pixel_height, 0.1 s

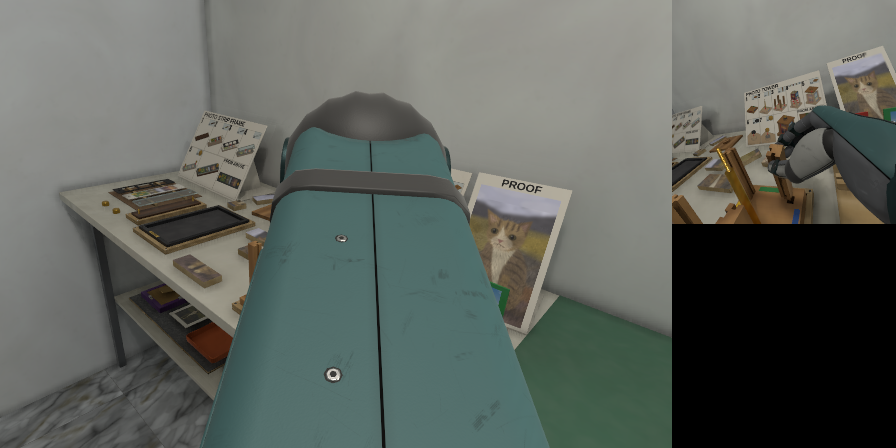R 2 371 735, -51 46 72, 74 -19 64, 14, tips 15 30 125, 22 59 126, 4 61 125. Base. Camera 535, 2 39 92, 100 -5 0

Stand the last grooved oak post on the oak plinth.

R327253159498500500486t503521493i498485494m500495498 B500500500
